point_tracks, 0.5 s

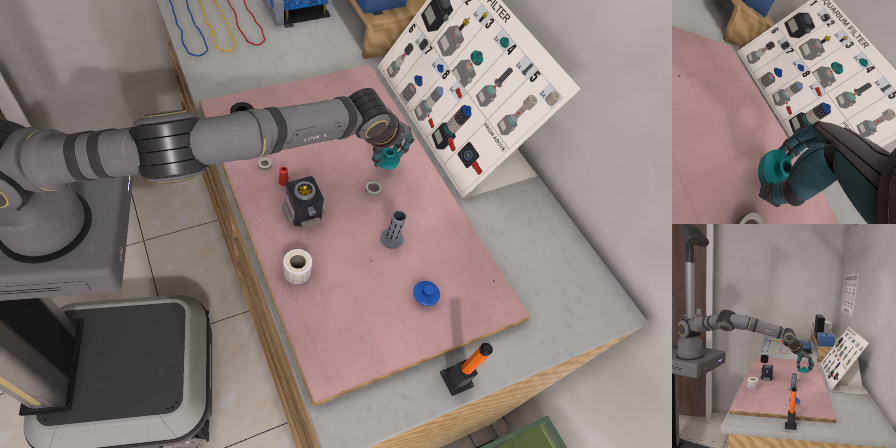R 104 -137 1041, -9 54 83, 76 -50 41, 41, tips 13 12 105, 18 65 105, 3 66 106. Camera 856, 9 -54 -84
0: (398.5, 111.1, 0.941)
1: (375.8, 161.4, 1.028)
2: (397.7, 147.7, 1.053)
3: (0.013, 0.012, 0.105)
4: (0.018, 0.065, 0.105)
5: (0.003, 0.066, 0.106)

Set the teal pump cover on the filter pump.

0: (364.7, 109.5, 0.872)
1: (356.3, 165.3, 0.961)
2: (355.3, 146.3, 0.985)
3: (0.014, 0.029, 0.102)
4: (0.017, 0.054, 0.103)
5: (0.003, 0.059, 0.104)
